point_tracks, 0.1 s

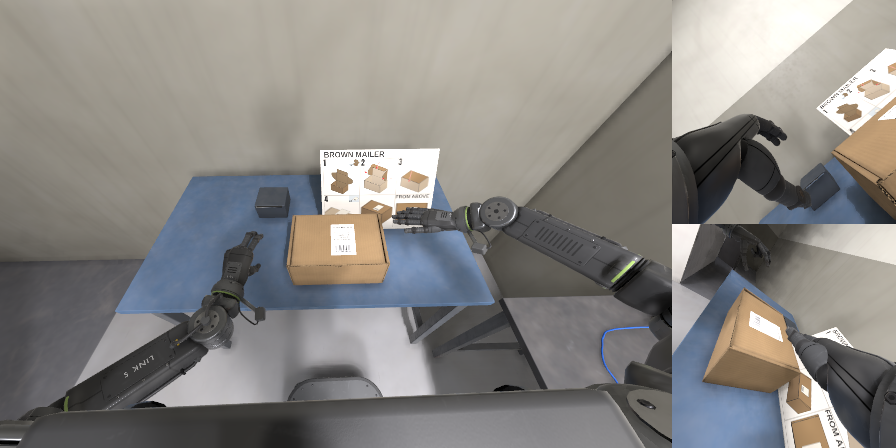R 238 36 638, -18 53 83, -88 -47 11, 25, tips 46 87 62, 22 122 80, 3 129 86, -15 121 82, -34 104 70. L -204 72 584, 9 -20 98, -7 98 20, 70, tips 12 2 105, 20 -80 105, 5 -81 105, -8 -34 55, -18 -33 50. Base. Head -2 51. Camera 714, 0 -63 -78
0: (442.7, 211.4, 0.539)
1: (425.7, 239.4, 0.636)
2: (411.1, 231.9, 0.641)
3: (0.046, 0.087, 0.062)
4: (0.022, 0.122, 0.080)
5: (0.003, 0.129, 0.086)
6: (-0.015, 0.121, 0.082)
7: (-0.034, 0.104, 0.070)
10: (232.0, 268.6, 0.467)
11: (256.8, 266.7, 0.594)
12: (256.8, 233.9, 0.575)
13: (0.012, 0.002, 0.105)
14: (0.020, -0.080, 0.105)
15: (0.005, -0.081, 0.105)
16: (-0.008, -0.034, 0.055)
17: (-0.018, -0.033, 0.050)
base: (0.000, 0.000, 0.000)
head: (-0.036, 0.895)

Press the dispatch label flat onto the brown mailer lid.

0: (443.9, 211.3, 0.538)
1: (426.7, 239.6, 0.635)
2: (412.2, 232.1, 0.640)
3: (0.047, 0.087, 0.063)
6: (-0.015, 0.122, 0.082)
7: (-0.034, 0.104, 0.071)
10: (232.0, 268.4, 0.468)
11: (256.8, 266.6, 0.595)
12: (256.7, 233.7, 0.576)
13: (0.012, 0.002, 0.104)
17: (-0.018, -0.033, 0.049)
head: (-0.034, 0.894)
